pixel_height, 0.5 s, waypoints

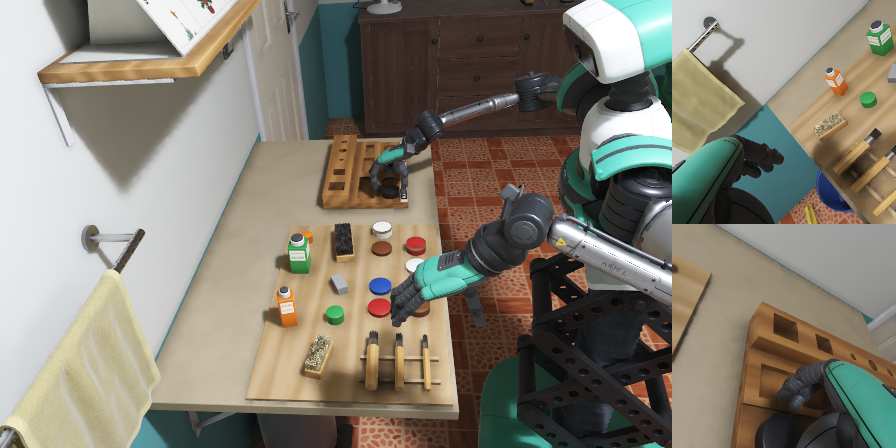R 88 801 1291, -3 100 -2, -89 -2 46, 62, tips 15 8 124, 24 86 126, 6 85 125, -10 41 61, -22 39 55. L 110 594 585, 0 100 0, 97 0 -26, 96, tips 15 12 123, 21 -106 124, 4 -106 125, -13 -107 122, -28 -104 102. Base. Camera 857, -5 58 81, 100 8 0

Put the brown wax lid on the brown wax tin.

R382210079501491498501t500500500i500500500m500500500r500499505l501500504 L438313263 B500500500
